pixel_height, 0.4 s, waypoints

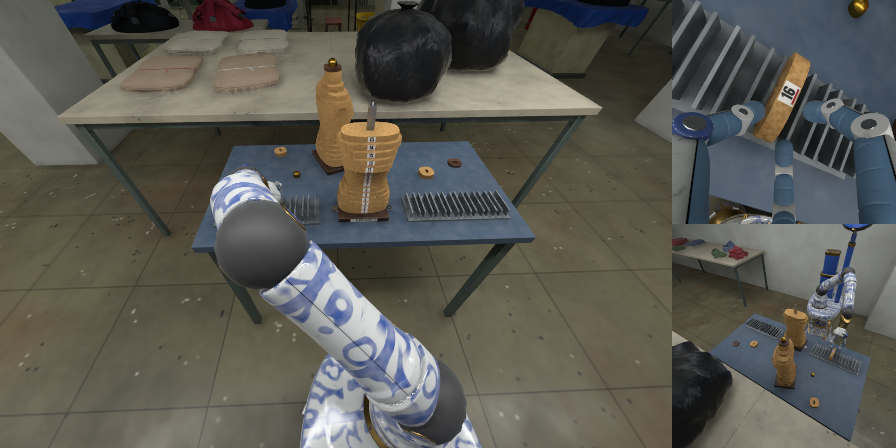R -203 565 586, -2 81 59, 100 0 4, 39, tips 0 -28 147, 24 14 147, -23 13 146. Base. Head -7 49. Camera 644, 0 75 66, 100 0 0

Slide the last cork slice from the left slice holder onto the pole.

R273205061500500500501t500500500m500500500 B500500500 E500500
